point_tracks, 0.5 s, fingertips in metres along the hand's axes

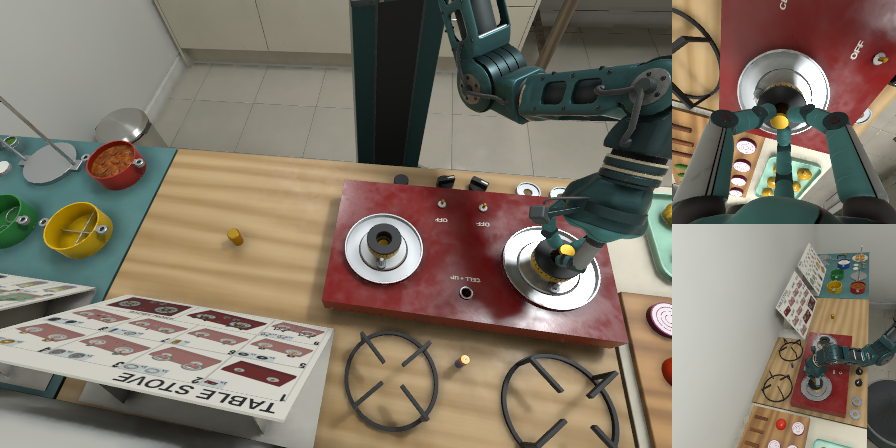R 353 36 547, 8 53 85, 37 -80 47, 18, tips 0 -20 152, 11 6 150, -17 10 152. Base. Camera 654, -8 -49 -87
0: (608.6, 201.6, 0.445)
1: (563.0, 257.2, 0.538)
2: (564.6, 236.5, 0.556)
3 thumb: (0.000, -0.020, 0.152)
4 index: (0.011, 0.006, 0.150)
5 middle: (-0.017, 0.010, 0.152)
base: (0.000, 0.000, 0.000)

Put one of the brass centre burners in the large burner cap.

0: (601.5, 207.1, 0.457)
1: (558.5, 256.6, 0.553)
2: (559.6, 244.1, 0.564)
3 thumb: (0.000, -0.007, 0.146)
4 index: (0.004, 0.000, 0.146)
5 middle: (-0.003, -0.003, 0.144)
